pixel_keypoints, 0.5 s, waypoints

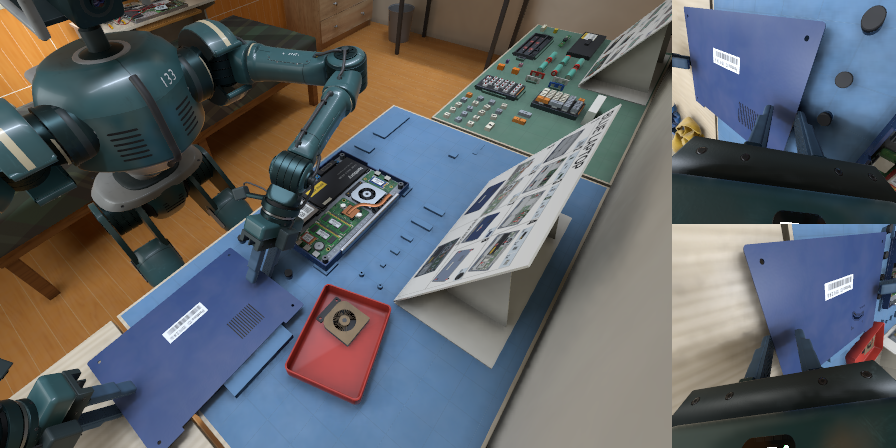R -329 267 524, 38 20 90, 50 -87 -2, 31. L -146 94 665, -34 88 34, 53 -12 84, 30. Base. Camera 594, -3 -65 -76

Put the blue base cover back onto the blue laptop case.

R218734509298728507313689507 L457447504447529499431535506 B500500500
